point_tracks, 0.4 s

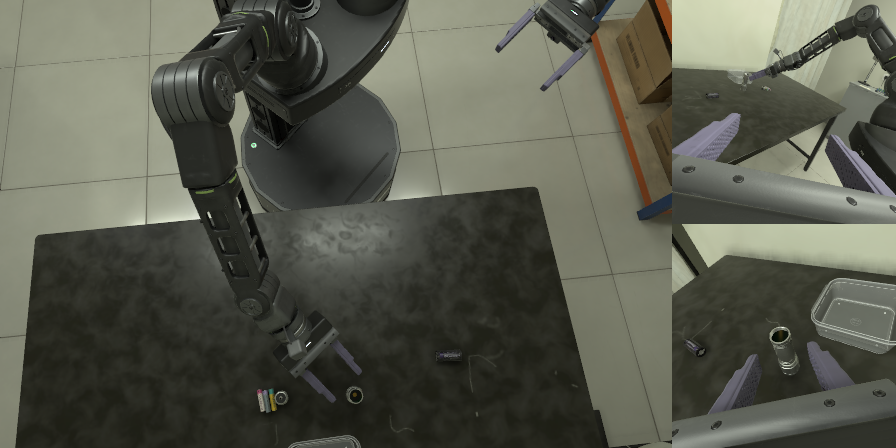R 11 304 918, 56 72 41, -71 67 -21, 60. L 382 -323 958, -70 71 -1, -70 -70 14, 110. Camera 1064, 0 -31 -95
0: (304.6, 341.9, 0.868)
1: (355.2, 364.8, 0.926)
2: (326.0, 395.5, 0.909)
10: (565.2, 21.4, 0.959)
11: (499.4, 42.7, 0.967)
12: (548.2, 84.5, 0.949)

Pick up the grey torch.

0: (318.1, 357.2, 0.887)
1: (366.8, 378.8, 0.946)
2: (338.4, 409.0, 0.929)
10: (565.2, 21.4, 0.959)
11: (499.5, 42.7, 0.967)
12: (548.2, 84.5, 0.949)
